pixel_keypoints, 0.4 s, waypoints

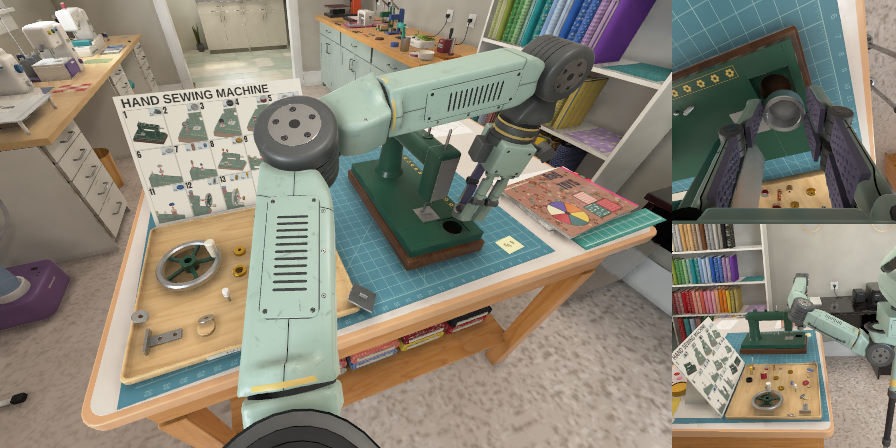R 267 -40 553, -11 71 69, -3 70 -72, 40. Base. Head -17 43. Camera 481, 0 -73 -68

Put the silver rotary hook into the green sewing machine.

R658397536626463525634488533
